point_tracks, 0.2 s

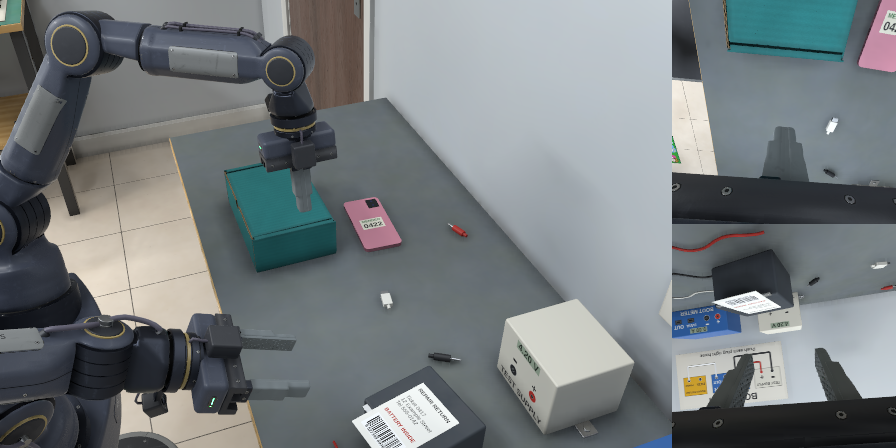R -54 170 818, 89 13 44, -28 -63 73, 61. L -51 -34 1079, 8 88 48, 94 -22 25, 0. Base. Camera 810, -2 -79 -61
0: (192.3, 360.3, 0.765)
1: (298.1, 391.0, 0.789)
2: (282.8, 338.8, 0.848)
10: (294.3, 130.7, 1.022)
11: (308.6, 200.5, 1.081)
12: (296.6, 203.2, 1.077)
base: (0.000, 0.000, 0.000)

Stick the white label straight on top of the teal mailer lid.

0: (196.2, 360.3, 0.770)
1: (302.2, 390.8, 0.788)
2: (285.8, 344.5, 0.853)
